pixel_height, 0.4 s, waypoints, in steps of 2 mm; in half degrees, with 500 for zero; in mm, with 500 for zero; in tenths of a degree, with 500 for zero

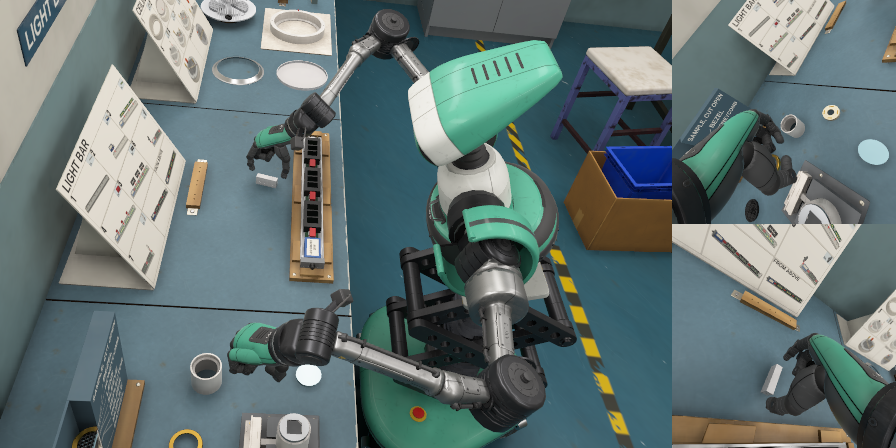R -43 1024 1221, 1 100 1, -97 0 23, 44, tips 15 6 125, 15 87 126, 6 44 74, -10 41 66, -21 40 59. L -15 932 599, 1 100 0, 84 -1 -55, 11, tips 17 -29 106, 18 -65 108, 7 -44 74, -10 -40 66, -21 -39 59. Base. Camera 1852, 8 69 71, 99 -12 0

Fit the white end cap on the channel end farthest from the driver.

R266175404500500500496t500503500i500496500m500500500r500500500l500500500 L258367460500500500499t500500500i500500500m500500500r500500500l500500500 B500500500
